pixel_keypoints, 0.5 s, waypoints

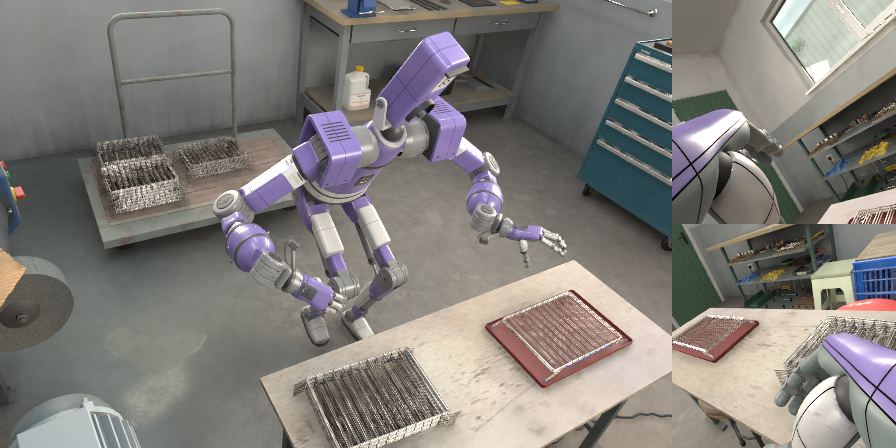R -3 190 1429, 42 19 89, 73 51 -46, 36, tips 15 21 124, 21 72 126, 4 72 125, -12 73 122. L 642 106 1627, 58 79 19, -69 36 63, 96, tips 15 12 123, 21 -106 124, 4 -106 125, -13 -107 122. Base. Camera 1738, 10 -79 -60

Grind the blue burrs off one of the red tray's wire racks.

R478597500489593501506613499t500500500m500500500r500501500 L686504500 B592548587
